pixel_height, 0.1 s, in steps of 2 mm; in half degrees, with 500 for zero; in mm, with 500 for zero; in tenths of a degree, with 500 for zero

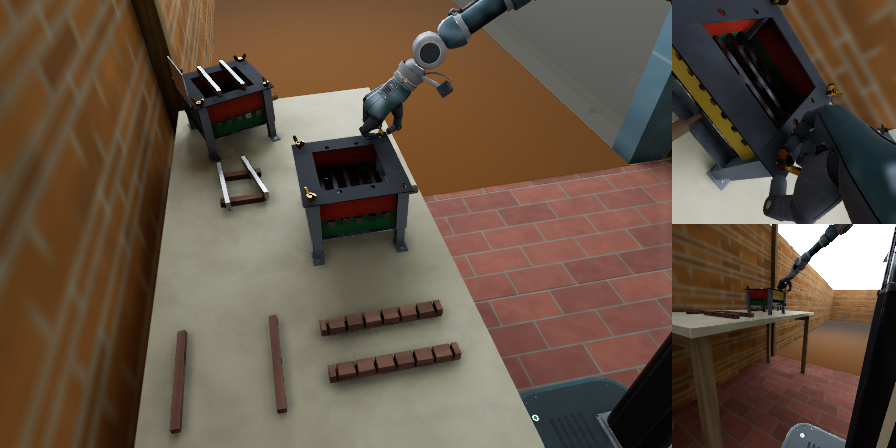R 77 628 975, -9 98 16, -90 -1 -44, 17, tips 17 23 107, 17 67 108, 6 44 72, -10 41 64, -22 40 58. Base. Camera 1594, -3 68 73, 100 4 0

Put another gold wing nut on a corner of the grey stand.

R379136483500500500497t500502500i500500500m500500504r500499502l501499501 B500500500
